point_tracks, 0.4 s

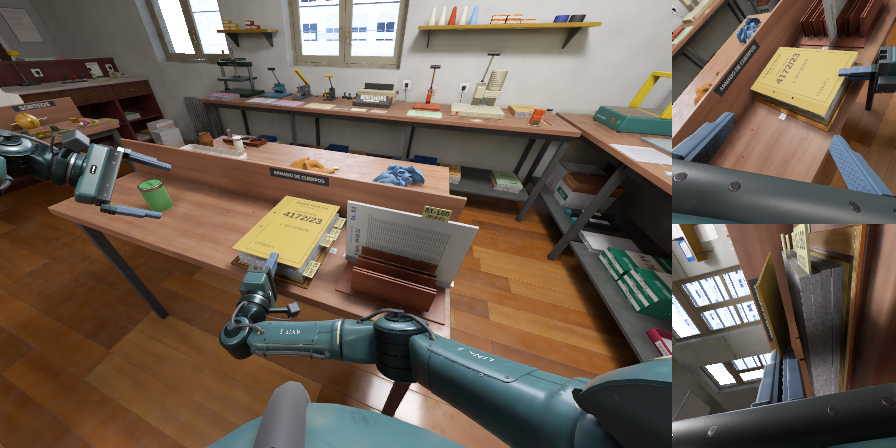R -163 91 608, 10 -62 78, 1 79 62, 2. L -402 -77 524, 69 19 70, 5 95 -31, 110. Base. Head -10 38. Camera 506, 0 -79 -62
0: (256.8, 296.8, 0.514)
1: (272.6, 254.6, 0.601)
2: (274.1, 260.3, 0.614)
10: (81.8, 171.0, 0.440)
11: (153.3, 215.9, 0.504)
12: (163.6, 164.2, 0.544)
base: (0.000, 0.000, 0.000)
head: (-0.172, 0.665)

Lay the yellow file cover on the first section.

0: (257.6, 297.4, 0.518)
1: (273.2, 255.6, 0.606)
2: (274.5, 260.7, 0.618)
10: (81.8, 170.9, 0.440)
11: (153.3, 215.8, 0.504)
12: (163.6, 164.1, 0.544)
